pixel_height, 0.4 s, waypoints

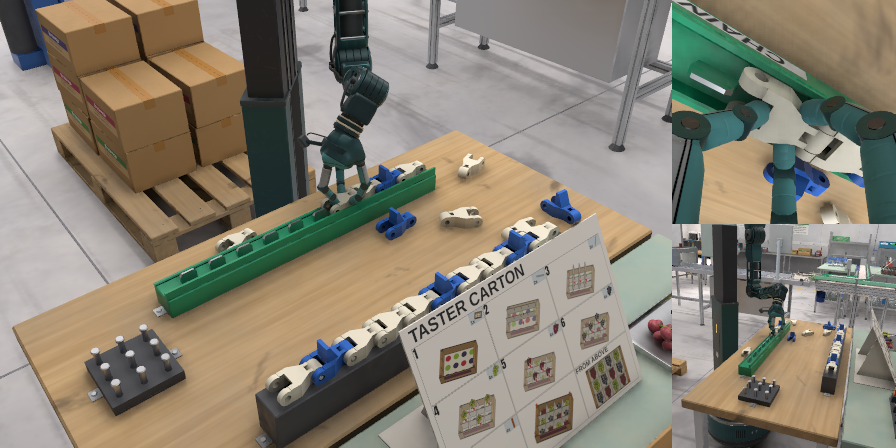R -14 846 1250, -2 100 -2, 79 3 61, 27, tips 0 -21 152, 20 11 152, -18 11 152. Base. Camera 921, -2 59 81, 100 4 0

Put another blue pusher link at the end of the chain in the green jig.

R342195075500500500507t500497500i504502500m497501500 B500500500
